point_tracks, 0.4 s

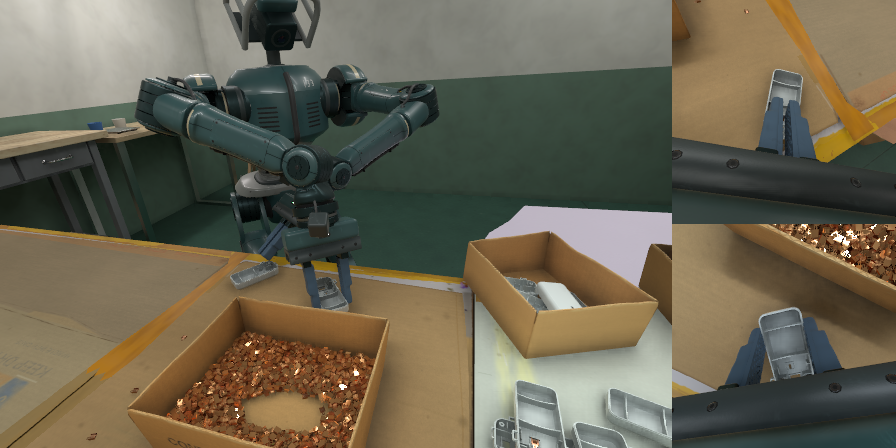R -7 118 516, 16 97 15, -94 20 -28, 40. L -135 55 646, -62 77 -14, -57 -32 75, 5. Camera 362, -7 -91 -42
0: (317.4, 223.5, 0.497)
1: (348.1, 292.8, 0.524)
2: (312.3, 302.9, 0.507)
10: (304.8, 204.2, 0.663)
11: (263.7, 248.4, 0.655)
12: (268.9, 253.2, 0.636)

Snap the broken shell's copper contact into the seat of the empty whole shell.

0: (315.8, 216.2, 0.511)
1: (338.1, 288.3, 0.529)
2: (307.3, 291.0, 0.529)
10: (304.8, 204.1, 0.662)
11: (264.1, 248.8, 0.653)
12: (268.4, 252.7, 0.638)
